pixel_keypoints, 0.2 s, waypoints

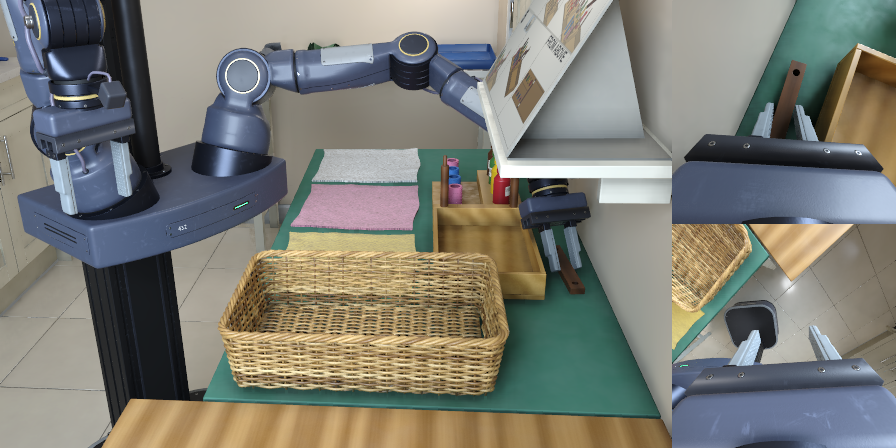R -310 -38 982, 4 92 38, -67 31 -68, 70. L 404 70 1332, 14 96 -22, -98 11 -17, 29. Base. Camera 611, -4 -92 -39

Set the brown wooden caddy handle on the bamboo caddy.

R247320500292441500231470500 L712460500716560500737556499 B500500500
